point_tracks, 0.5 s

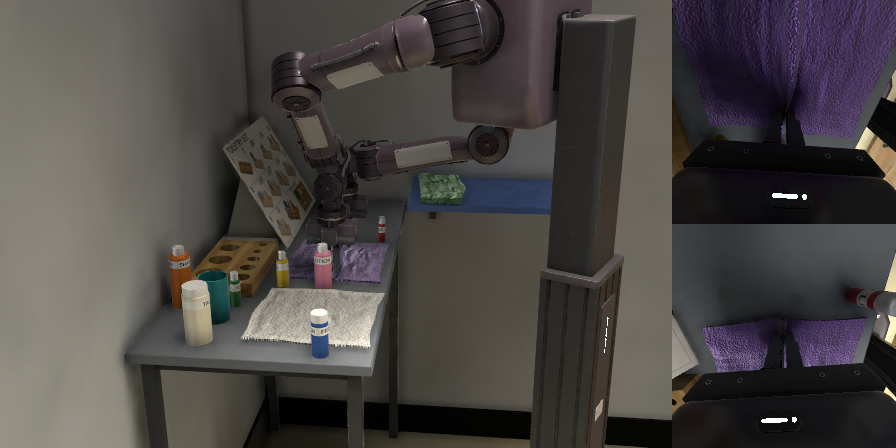R 24 46 1955, 2 95 33, 99 3 -14, 6. L -8 108 1776, 2 95 32, 99 3 -14, 6. Base. Camera 688, -2 -95 -32
0: (343.6, 195.9, 1.916)
1: (339.3, 240.9, 1.957)
2: (349.3, 241.2, 1.953)
10: (330.4, 220.4, 1.737)
11: (336.9, 269.8, 1.774)
12: (325.8, 269.4, 1.778)
base: (0.000, 0.000, 0.000)

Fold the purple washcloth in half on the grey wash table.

0: (343.4, 194.7, 1.915)
1: (340.3, 239.8, 1.956)
2: (348.1, 240.0, 1.953)
10: (330.2, 218.6, 1.736)
11: (335.6, 268.1, 1.773)
12: (327.1, 267.7, 1.776)
